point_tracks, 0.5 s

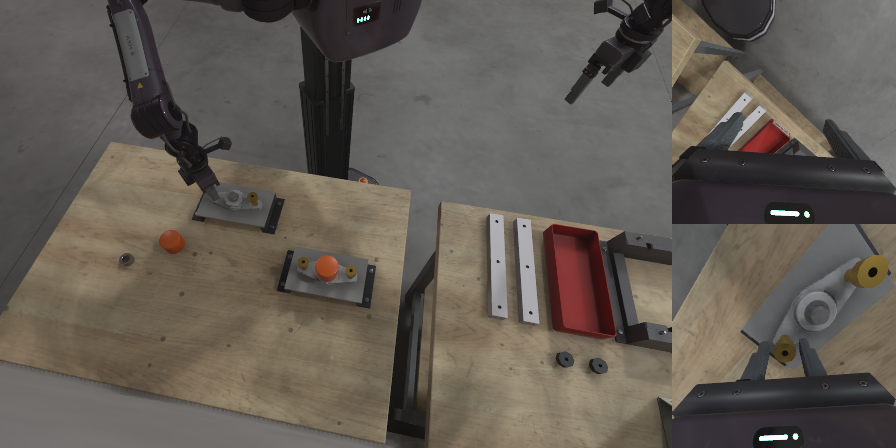R -347 -94 957, -1 45 89, 61 71 -35, 40. L 581 -309 786, -1 46 89, 88 -42 23, 110. Base. Camera 896, 1 -46 -89
0: (194.6, 162.9, 0.849)
1: (204.6, 181.9, 0.967)
2: (215.0, 196.6, 0.946)
10: (630.6, 38.1, 0.679)
11: (609.5, 78.2, 0.801)
12: (569.4, 97.1, 0.771)
base: (0.000, 0.000, 0.000)

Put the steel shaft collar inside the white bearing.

0: (167.9, 169.3, 0.813)
1: (178.9, 186.9, 0.933)
2: (194.4, 205.9, 0.907)
10: (630.8, 38.0, 0.680)
11: (609.7, 78.1, 0.801)
12: (569.6, 97.0, 0.771)
